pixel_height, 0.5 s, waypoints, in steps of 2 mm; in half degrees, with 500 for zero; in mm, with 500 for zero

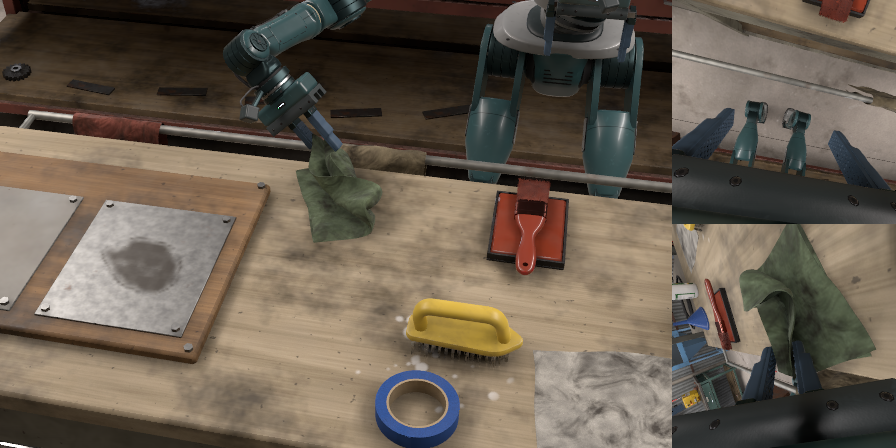R -36 967 1308, 63 69 -35, -69 71 15, 22. L 398 844 1403, 0 100 0, -98 0 22, 110. Camera 1902, -2 66 75, 100 2 0

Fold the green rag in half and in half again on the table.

R335130488509500540500 L584049529
